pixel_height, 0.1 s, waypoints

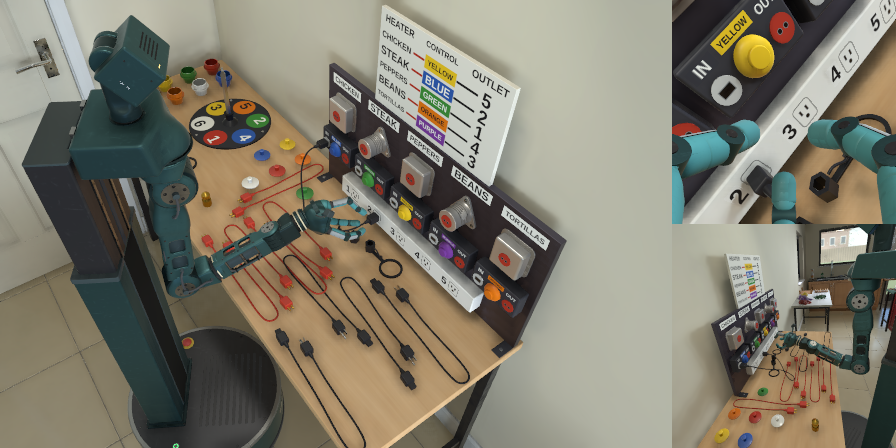R 77 1152 1074, 94 30 14, -22 88 -42, 40, tips 0 -28 152, 24 14 152, -25 14 152. Base. Camera 1308, 1 73 68, 100 -1 0

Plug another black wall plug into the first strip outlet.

R368235144498501502501t500500500i500500500m500500500 B500500499
